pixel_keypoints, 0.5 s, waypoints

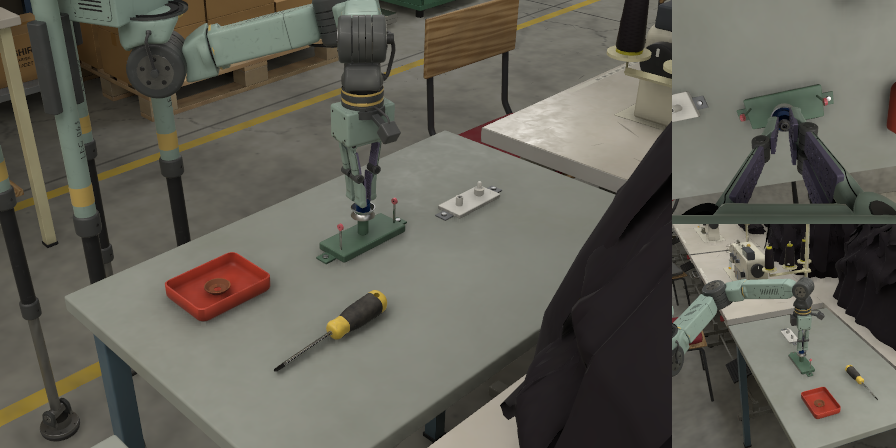R 43 -53 1350, 2 87 50, -86 27 -43, 13. Base. Camera 725, -2 -86 -50

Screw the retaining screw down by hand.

R526344500534453489518446510 B500500500
